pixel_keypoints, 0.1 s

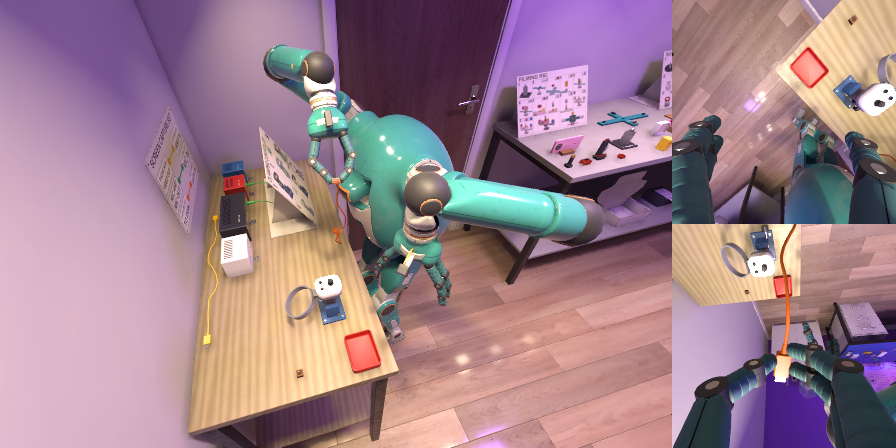R 0 -106 672, 17 98 7, 98 -18 8, 10, tips 0 -16 145, 12 11 146, -12 12 146. L 161 120 643, 7 72 69, -83 -35 44, 126, tips 0 75 145, 12 -74 147, -12 -74 147. Base. Camera 837, -7 -72 -69

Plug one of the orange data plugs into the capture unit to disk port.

R490348500495429500504426499t500509497i500494498m500493497 L580526500 B500500500
